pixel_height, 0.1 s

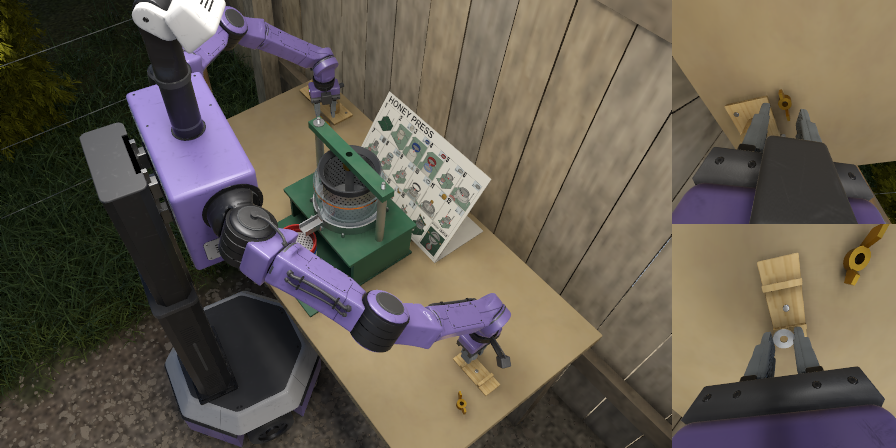R 323 1353 594, 0 100 0, -82 0 -58, 29. L -54 1334 1444, 0 100 0, -98 0 -20, 40. Base. Camera 1394, -1 80 59, 100 1 0

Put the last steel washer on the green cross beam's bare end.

R464335081500500500471 L324112060 B500500500
